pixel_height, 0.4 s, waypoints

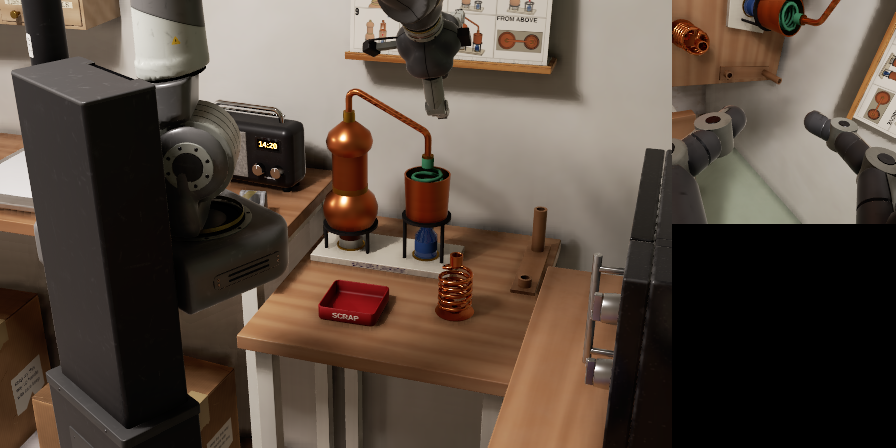R 167 458 1533, 24 72 66, 7 -69 72, 51, tips 0 -46 176, 30 125 157, 0 28 178, -30 125 156. Base. Camera 939, -1 42 91, 100 2 0

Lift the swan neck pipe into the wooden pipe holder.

R427081462475431457487t500507500i500500501m500497500r500500500
